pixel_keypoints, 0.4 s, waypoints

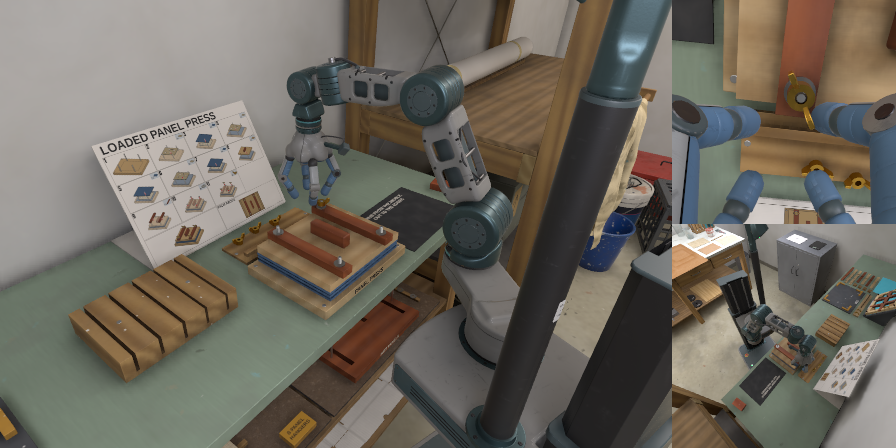R -65 -83 1152, -1 84 54, -97 11 -20, 54, tips 0 -37 157, 40 0 158, 0 36 158, -36 0 158. Base. Camera 666, 2 -84 -54

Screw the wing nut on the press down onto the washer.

R483376522498440521467444520t500500500i494500499m500500500r500500500 B500500500
